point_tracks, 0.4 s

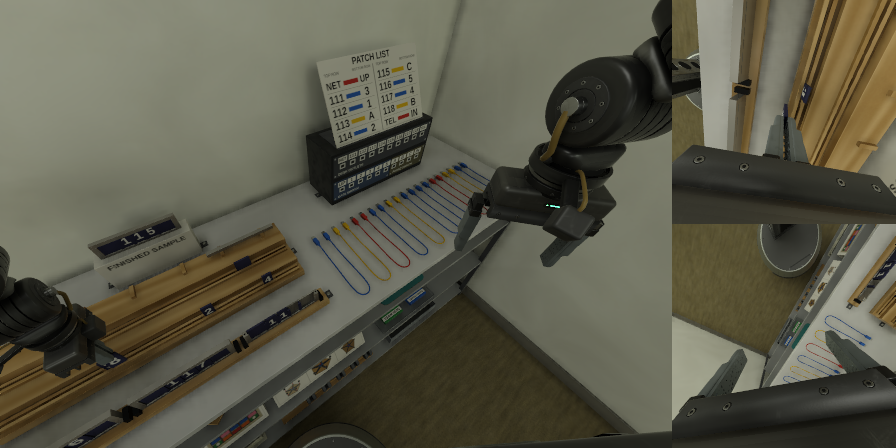R 244 36 383, 0 68 73, -97 -17 16, 110. L -473 270 539, -1 69 73, -57 -60 56, 4. Camera 709, 0 -68 -73
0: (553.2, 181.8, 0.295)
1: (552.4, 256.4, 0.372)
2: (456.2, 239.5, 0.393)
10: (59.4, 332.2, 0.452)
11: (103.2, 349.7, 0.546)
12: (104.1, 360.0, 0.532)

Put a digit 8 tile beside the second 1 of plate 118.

0: (553.8, 182.0, 0.295)
1: (552.8, 256.7, 0.372)
2: (456.5, 239.6, 0.393)
10: (126.9, 310.8, 0.477)
11: (158.1, 331.7, 0.570)
12: (159.9, 339.5, 0.559)
